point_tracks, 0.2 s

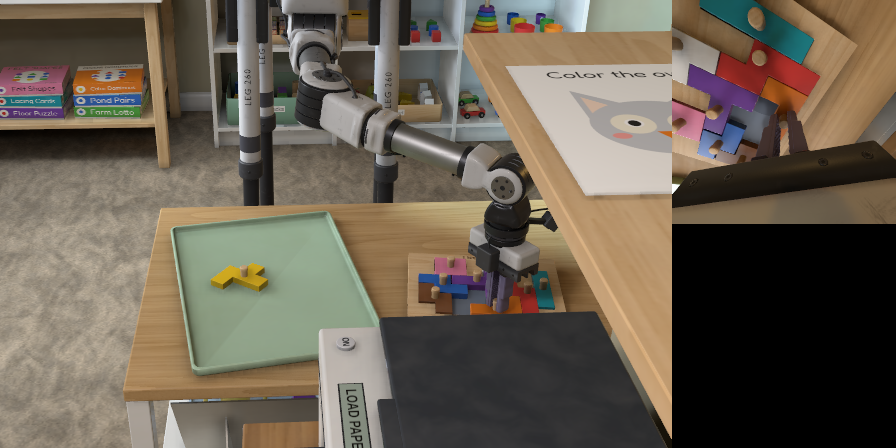R 264 126 1520, -1 87 50, 58 41 -70, 12. Base. Camera 903, 1 -87 -50
0: (503.9, 236.8, 1.460)
1: (490.0, 295.6, 1.531)
2: (503.7, 304.6, 1.508)
base: (0.000, 0.000, 0.000)

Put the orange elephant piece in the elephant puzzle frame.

0: (503.9, 236.7, 1.460)
1: (486.8, 293.5, 1.536)
2: (507.0, 306.8, 1.503)
